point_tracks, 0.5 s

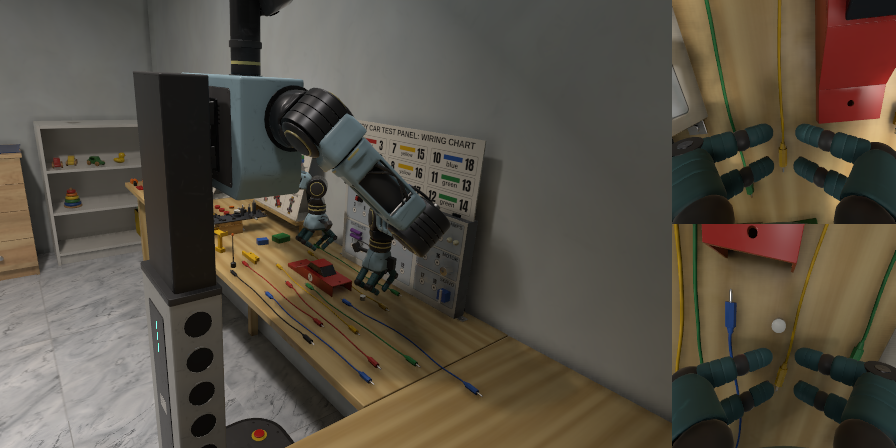R 107 192 1225, -7 94 34, 68 -20 71, 18, tips 19 -17 109, 19 17 109, -19 17 109, -19 -17 109. L -67 90 1506, -3 96 28, -86 11 -49, 18, tips 19 17 109, 19 -17 109, -19 -17 109, -19 17 109. Base. Camera 593, 5 -95 -31
0: (378.2, 252.5, 1.184)
1: (369.3, 294.3, 1.211)
2: (377.8, 290.0, 1.238)
3: (0.019, -0.017, 0.109)
4: (0.019, 0.017, 0.109)
5: (-0.019, 0.017, 0.109)
6: (-0.019, -0.017, 0.109)
10: (316.0, 215.5, 1.473)
11: (310.3, 250.3, 1.497)
12: (320.2, 248.7, 1.516)
13: (0.019, 0.017, 0.109)
14: (0.019, -0.017, 0.109)
15: (-0.019, -0.017, 0.109)
16: (-0.019, 0.017, 0.109)
base: (0.000, 0.000, 0.000)

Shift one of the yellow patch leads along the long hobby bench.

0: (377.4, 263.7, 1.195)
1: (367.2, 305.4, 1.219)
2: (378.5, 300.0, 1.252)
3: (0.019, -0.022, 0.109)
4: (0.019, 0.022, 0.109)
5: (-0.019, 0.023, 0.109)
6: (-0.019, -0.022, 0.109)
10: (315.3, 224.3, 1.487)
11: (309.9, 258.6, 1.510)
12: (319.6, 256.8, 1.530)
16: (-0.019, 0.017, 0.110)
